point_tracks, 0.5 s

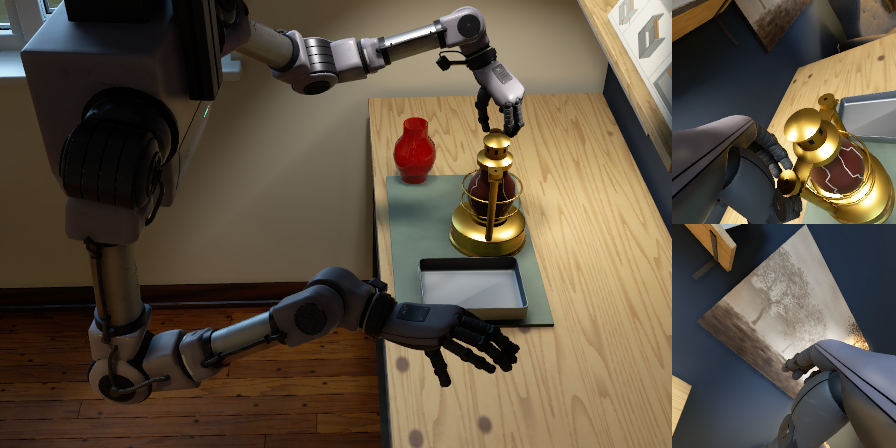R 194 197 1241, 63 75 18, 68 -43 -59, 96, tips 15 -12 123, 26 105 124, 5 106 125, -16 106 122, -40 102 103. L 328 -192 1836, 2 78 62, -72 -42 56, 28, tips 15 -25 124, 22 -68 125, 5 -68 125, -11 -40 64, -27 -37 58. Base. Camera 1230, -2 -78 -62
0: (422.0, 300.9, 1.219)
1: (443.6, 378.2, 1.276)
2: (508.3, 350.4, 1.207)
3: (0.015, -0.012, 0.123)
4: (0.026, 0.105, 0.124)
5: (0.005, 0.106, 0.125)
6: (-0.016, 0.106, 0.122)
7: (-0.040, 0.102, 0.103)
10: (499.9, 78.0, 1.762)
11: (485.0, 125.5, 1.849)
12: (504.3, 134.0, 1.823)
13: (0.015, -0.025, 0.124)
14: (0.022, -0.068, 0.125)
15: (0.005, -0.068, 0.125)
16: (-0.011, -0.040, 0.064)
17: (-0.027, -0.037, 0.058)
base: (0.000, 0.000, 0.000)

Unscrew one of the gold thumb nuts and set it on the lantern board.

0: (422.1, 301.0, 1.219)
1: (443.6, 378.3, 1.276)
2: (508.4, 350.4, 1.207)
10: (500.2, 77.4, 1.761)
11: (489.8, 126.6, 1.843)
12: (499.6, 132.0, 1.827)
13: (0.015, -0.031, 0.123)
14: (0.022, -0.064, 0.125)
15: (0.005, -0.062, 0.124)
16: (-0.011, -0.040, 0.066)
17: (-0.027, -0.037, 0.059)
